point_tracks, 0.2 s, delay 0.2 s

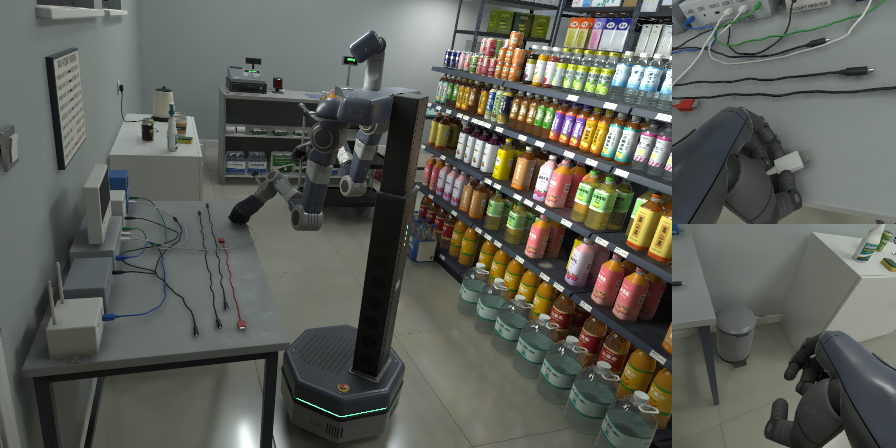R -168 -265 2222, -24 97 6, -90 -25 37, 12, tips 18 28 106, 18 66 108, 7 43 74, -10 40 66, -22 40 60. L -395 -7 1955, -36 74 57, 68 -21 70, 5, tips 19 -32 105, 18 -61 106, 6 -43 73, -10 -40 65, -21 -39 59. Base. Camera 752, 10 -92 -37
0: (304.8, 140.0, 2.216)
1: (301.5, 166.1, 2.216)
2: (295.6, 164.8, 2.228)
3: (0.018, 0.028, 0.106)
4: (0.018, 0.066, 0.108)
5: (0.007, 0.043, 0.074)
6: (-0.010, 0.040, 0.066)
7: (-0.022, 0.040, 0.060)
10: (245.2, 198.6, 1.887)
11: (240.1, 220.7, 1.964)
12: (235.1, 222.0, 1.947)
13: (0.019, -0.032, 0.105)
14: (0.018, -0.061, 0.106)
15: (0.006, -0.043, 0.073)
16: (-0.010, -0.040, 0.065)
17: (-0.021, -0.039, 0.059)
base: (0.000, 0.000, 0.000)

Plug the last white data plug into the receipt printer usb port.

0: (304.6, 140.0, 2.216)
1: (301.4, 166.1, 2.217)
2: (295.4, 164.8, 2.228)
3: (0.018, 0.029, 0.106)
6: (-0.010, 0.040, 0.065)
10: (245.4, 193.6, 1.879)
11: (240.0, 216.2, 1.954)
12: (235.9, 217.2, 1.940)
13: (0.020, -0.050, 0.096)
14: (0.022, -0.043, 0.097)
15: (0.006, -0.043, 0.069)
16: (-0.010, -0.040, 0.061)
17: (-0.021, -0.040, 0.055)
